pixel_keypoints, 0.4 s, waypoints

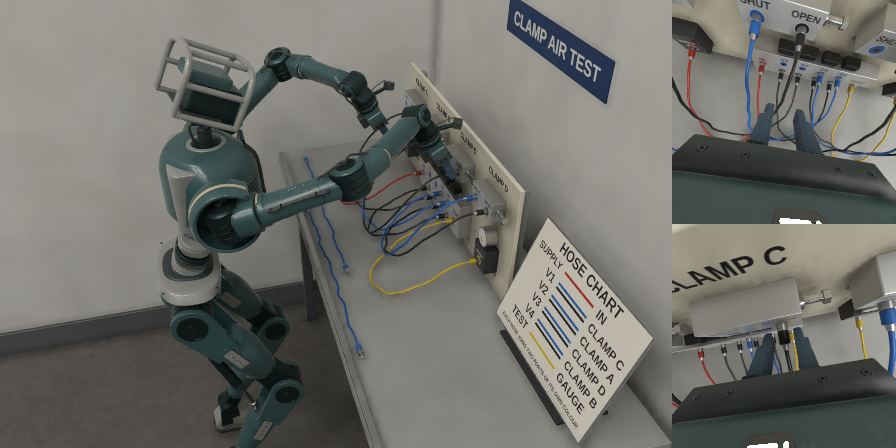R 316 -147 1861, 52 63 58, 23 56 -80, 28. L 157 -258 1995, 52 63 58, 22 56 -80, 28. Base. Camera 1228, -4 -82 -58

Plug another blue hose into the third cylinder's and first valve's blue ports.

R588362490604402490610414490 L532326500554375500549364500 B500500500
